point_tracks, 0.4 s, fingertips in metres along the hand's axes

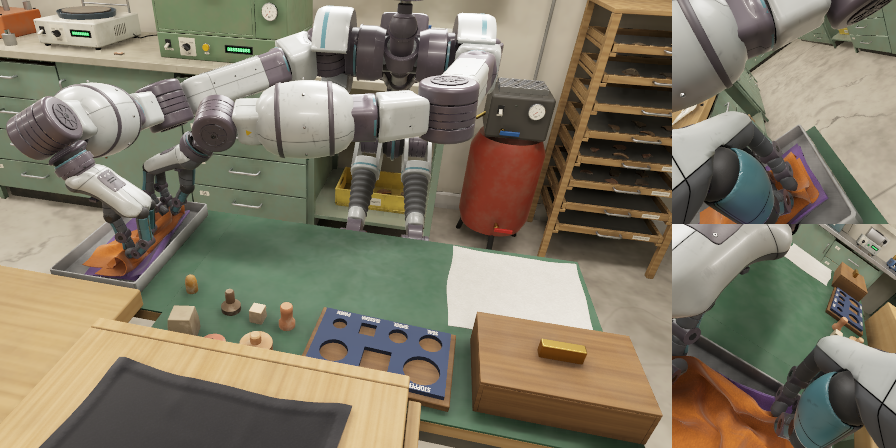R -392 41 912, -13 82 55, 97 23 -12, 0, tips 21 54 151, 32 69 154, 6 64 152. L -357 -37 1039, -12 84 52, 97 22 -13, 0, tips 21 -54 151, 33 -68 153, 6 -68 153. Camera 576, 3 -85 -53
0: (123.5, 190.3, 0.845)
1: (126.0, 242.9, 0.913)
2: (135.6, 245.4, 0.910)
3 thumb: (0.021, 0.054, 0.151)
4 index: (0.032, 0.069, 0.154)
5 middle: (0.006, 0.064, 0.152)
10: (168.1, 155.5, 0.977)
11: (175.9, 206.9, 1.038)
12: (167.5, 205.0, 1.041)
13 thumb: (0.021, -0.054, 0.151)
14 index: (0.033, -0.068, 0.153)
15 middle: (0.006, -0.068, 0.153)

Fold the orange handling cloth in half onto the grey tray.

0: (125.8, 192.7, 0.848)
1: (128.7, 245.3, 0.915)
2: (138.3, 247.7, 0.913)
3 thumb: (0.026, 0.083, 0.137)
4 index: (0.029, 0.048, 0.145)
5 middle: (0.007, 0.058, 0.149)
10: (169.3, 157.5, 0.978)
11: (177.7, 208.6, 1.040)
12: (169.3, 206.7, 1.043)
13 thumb: (0.026, -0.082, 0.137)
14 index: (0.029, -0.049, 0.145)
15 middle: (0.006, -0.059, 0.149)
